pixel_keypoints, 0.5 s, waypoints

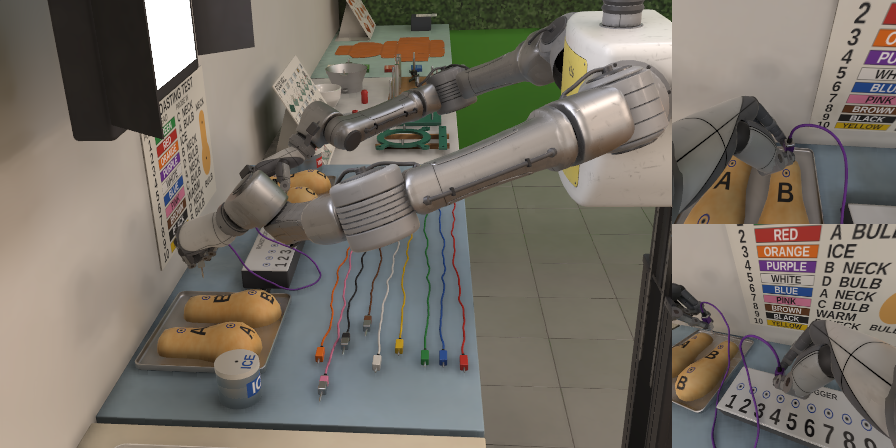R -147 -32 1726, -3 98 -18, -99 -1 13, 1, tips 17 38 134, 17 63 135, 7 49 67, -11 47 60. L -261 62 1520, -9 52 85, 98 -13 18, 1, tips 17 -38 134, 17 -63 135, 7 -49 67, -11 -47 60. Base. Camera 801, -5 -91 -41

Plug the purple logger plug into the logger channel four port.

R435398500435477500428477500t501509497i501492497m500499501r500500500 L360498501369546500361548501t499492498i501508497m500500500r500500500 B501500500
